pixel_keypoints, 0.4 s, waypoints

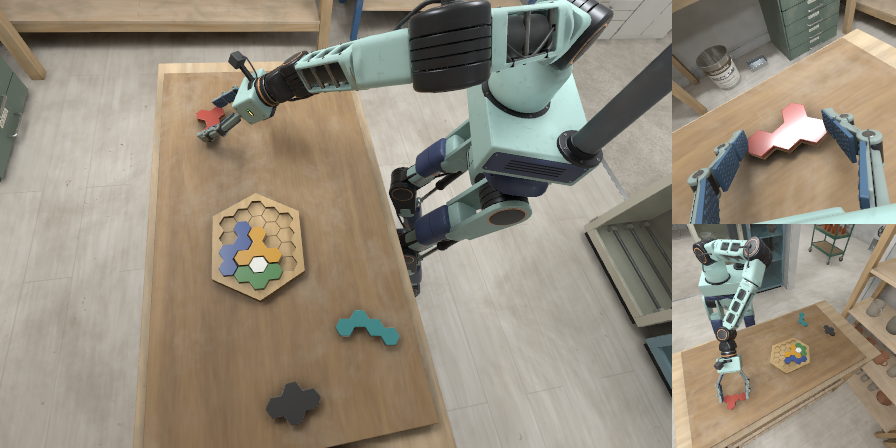R -299 -255 849, -82 15 55, 16 -87 47, 99. Base. Camera 719, 12 -45 -88

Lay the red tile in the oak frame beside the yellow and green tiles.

R408301466366353471381304467 B500500500
